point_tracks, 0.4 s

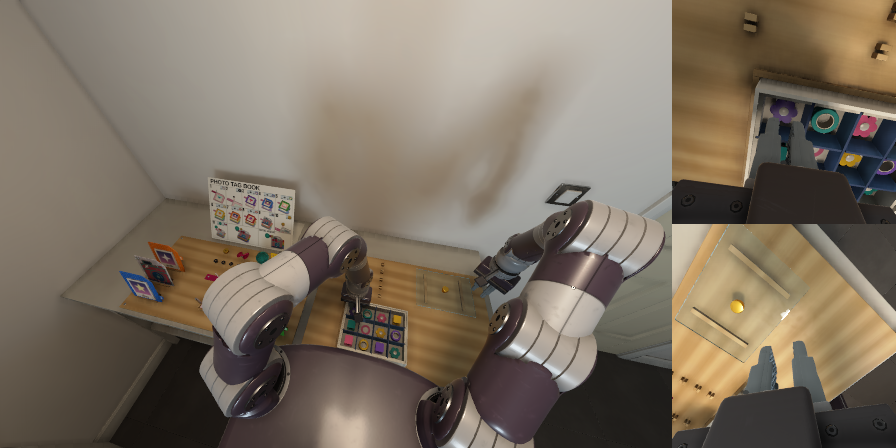R 465 211 730, 0 66 75, 61 59 -53, 20. L 67 294 817, 0 67 74, 98 16 -14, 12. Base. Camera 1709, 0 -67 -74
0: (499.6, 269.4, 0.641)
1: (473.7, 284.0, 0.741)
2: (485.4, 293.1, 0.720)
10: (355.9, 289.8, 0.727)
11: (358.1, 305.7, 0.814)
12: (349.3, 303.9, 0.819)
base: (0.000, 0.000, 0.000)

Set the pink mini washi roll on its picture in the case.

10: (354.9, 281.6, 0.743)
11: (357.8, 299.6, 0.826)
12: (348.4, 299.4, 0.827)
